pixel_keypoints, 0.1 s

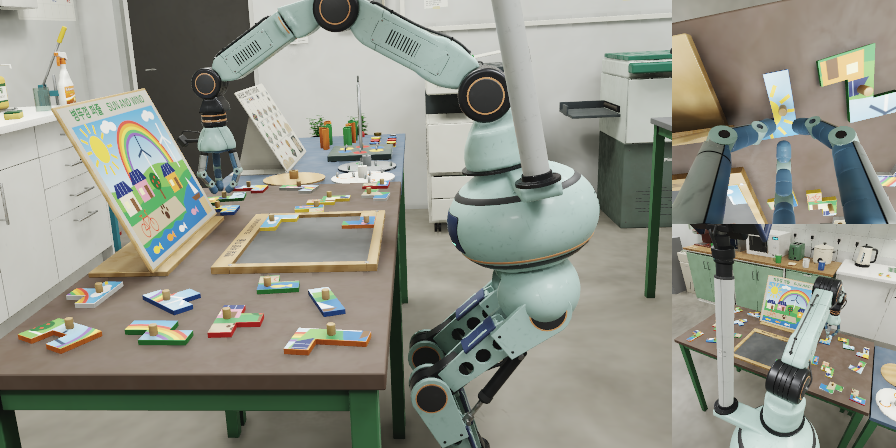R -282 -91 1746, 6 97 26, 70 -22 68, 23, tips 0 -19 146, 17 10 146, -17 9 146. Base. Camera 402, -6 -97 -26

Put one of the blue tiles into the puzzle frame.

R376375502372451501389445504t500500500i500500500m500500500 B500500500
